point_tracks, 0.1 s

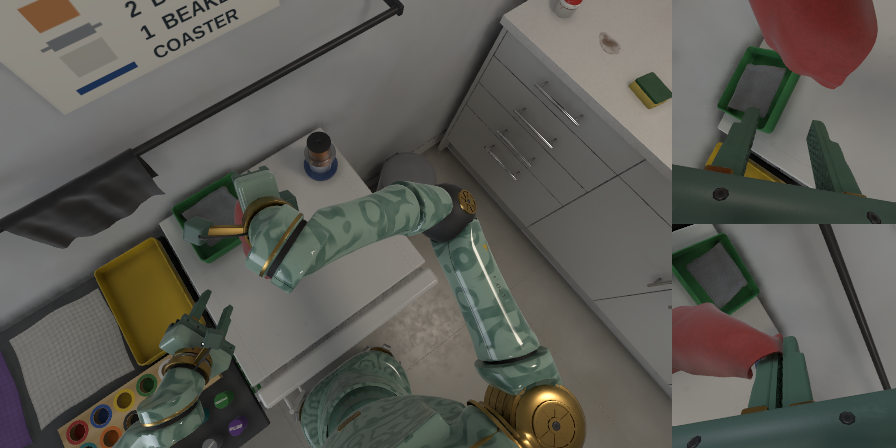R -135 -47 547, -41 -35 84, -16 -88 -44, 2. L -231 156 682, 2 -55 83, 65 64 41, 43. Base. Camera 1795, 0 -31 -95
0: (266.3, 218.9, 0.446)
1: (249.4, 198.8, 0.552)
2: (245.5, 185.9, 0.542)
10: (192.8, 357.8, 0.582)
11: (227.8, 312.6, 0.695)
12: (202.1, 294.6, 0.670)
base: (0.000, 0.000, 0.000)

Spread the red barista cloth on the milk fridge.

0: (258.7, 216.8, 0.443)
1: (248.1, 198.6, 0.552)
2: (245.7, 186.0, 0.545)
10: (196.7, 358.3, 0.586)
11: (231.0, 311.9, 0.697)
12: (203.8, 295.6, 0.673)
